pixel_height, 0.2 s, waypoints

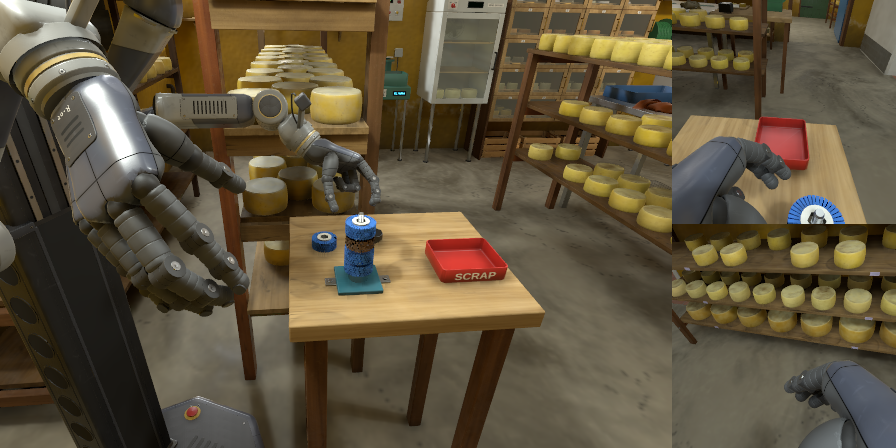R -81 152 270, 63 73 28, 16 24 -96, 96, tips 15 -12 123, 21 106 124, 4 106 125, -13 107 122, -28 104 102. L 41 318 670, 26 77 -58, -91 0 -41, 71, tips 15 -4 124, 24 -90 126, 7 -90 125, -10 -40 66, -21 -39 60. Base. Camera 485, 1 48 88, 100 -2 0

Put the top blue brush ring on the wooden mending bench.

R231226333 L358219139501500500486t500492500i500505500m500509500r500500499l500500500 B501500500
